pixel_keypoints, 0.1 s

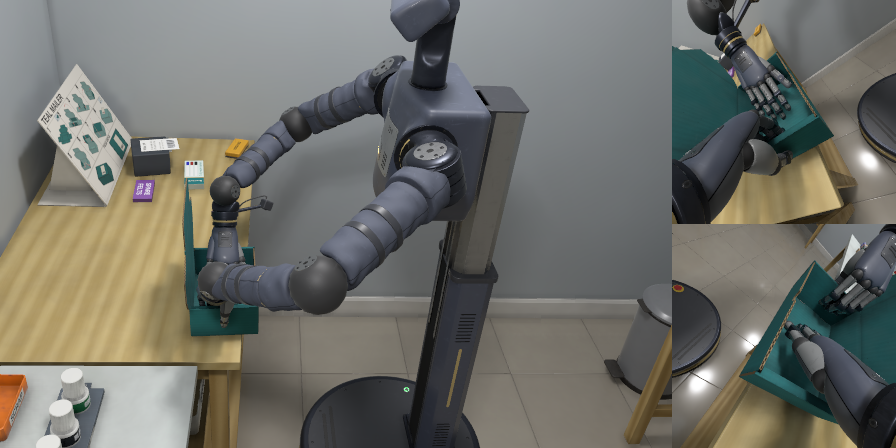R -263 134 1733, -9 73 67, 8 68 -73, 29, tips 56 104 74, 26 143 97, 4 153 102, -18 145 97, -40 123 85. L -249 216 1540, -7 84 54, 18 54 -82, 12, tips 15 -43 123, 21 -70 125, 4 -71 124, -13 -71 121, -27 -71 109. Base. Camera 1880, 7 -84 -54

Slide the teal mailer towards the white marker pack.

R394532501396571501395590505t500500500i501499501m499492508r500499501 L387577500388645504388636497t503475488i499513497m500503499r500503499l500502500 B500500500
